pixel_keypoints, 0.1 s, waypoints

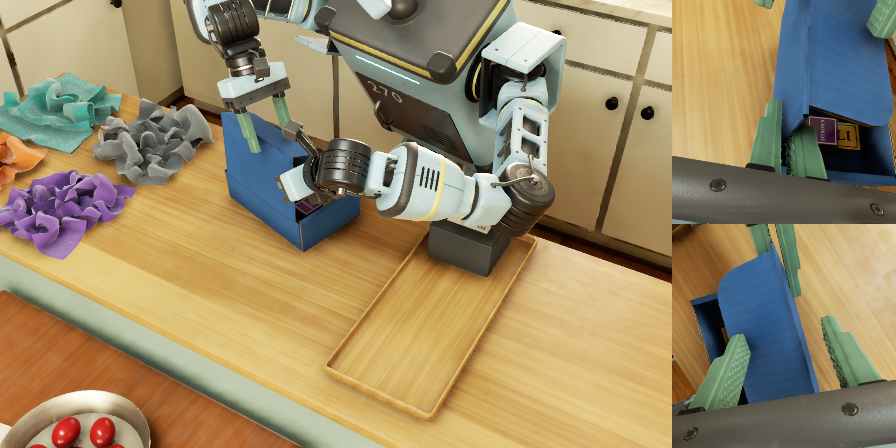R -114 -150 1371, 27 90 34, -78 41 -47, 59. L -85 -72 1376, -49 7 87, 78 -41 47, 6. Base. Camera 987, -1 -76 -65

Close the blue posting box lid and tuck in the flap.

R413276502454361502415387500 L483427502455438500446444502 B500500500
